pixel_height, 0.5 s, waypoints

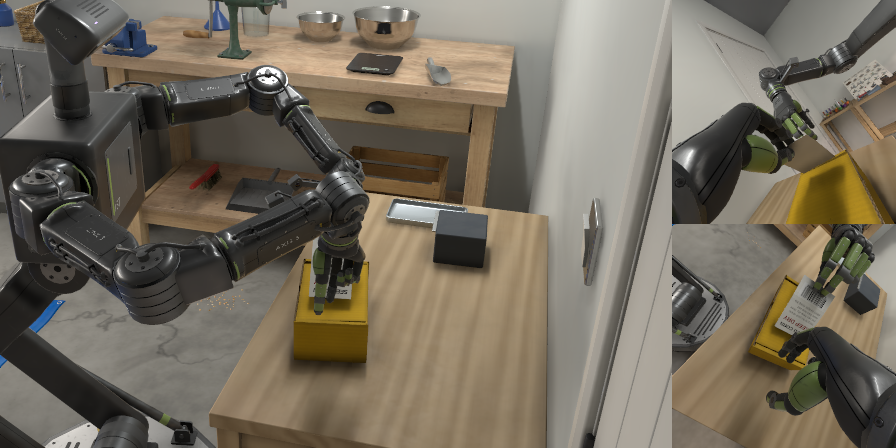R -4 714 1084, -13 96 -24, 15 26 95, 52, tips 15 13 124, 24 80 125, 6 80 125, -10 40 66, -21 39 60. L 15 694 1256, -2 57 -82, 2 82 57, 0, tips 15 -42 124, 24 -54 125, 6 -54 125, -10 -41 61, -21 -40 55. Base. Camera 871, 1 47 88, 100 -3 0

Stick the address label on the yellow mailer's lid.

R323294151500500500501t500500500i500500500m500500500r500500499l500500500 L332259126499502500500t500497499i500502499m500502499r500500500l500500500 B500500500
